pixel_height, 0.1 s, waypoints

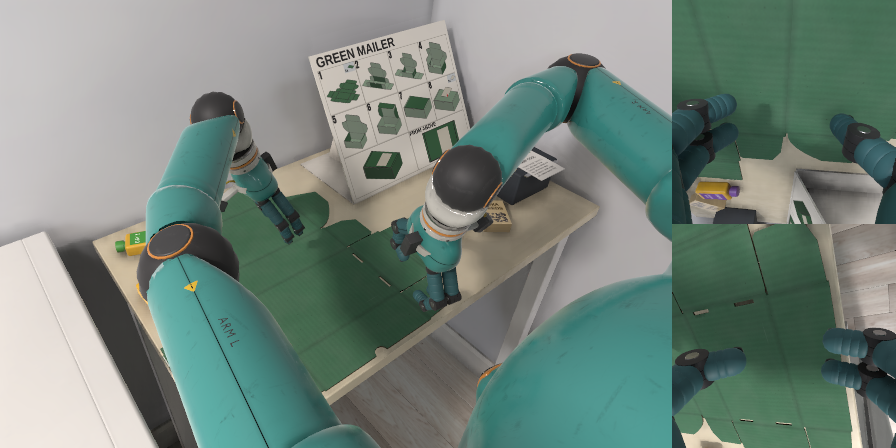R 122 522 512, -11 95 29, 42 31 -85, 48, tips 0 -33 130, 12 32 130, -12 32 130. L -92 549 671, 30 94 17, -60 5 80, 66, tips 0 42 145, 12 -41 147, -12 -41 147. Base. Camera 617, 1 64 77, 100 -2 0

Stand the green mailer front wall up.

R392305059499501500499t500500499i500500500m500500500 L277220067502500502498t500500500i500500500m500500500 B501500500
